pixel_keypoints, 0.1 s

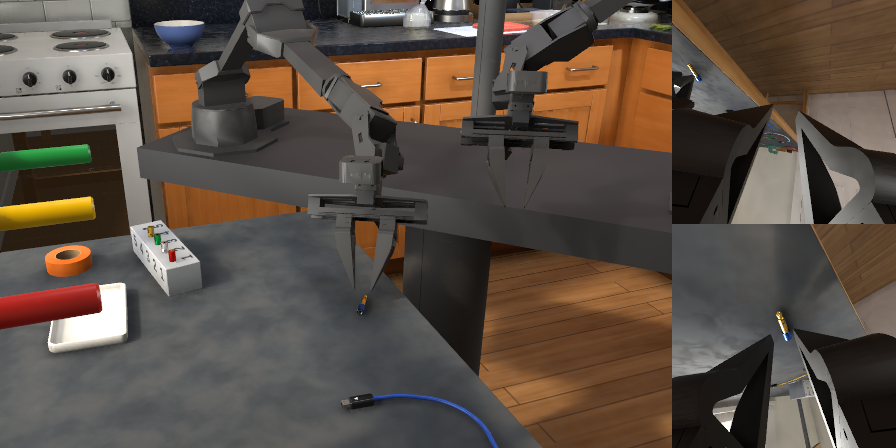R 34 70 842, -8 98 -16, 98 5 -17, 20. L 236 -35 883, -11 95 -28, 98 7 -17, 23. Camera 433, 0 -92 -40

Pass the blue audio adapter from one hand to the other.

R529405497505542504541546503 L678338501692463502658460502
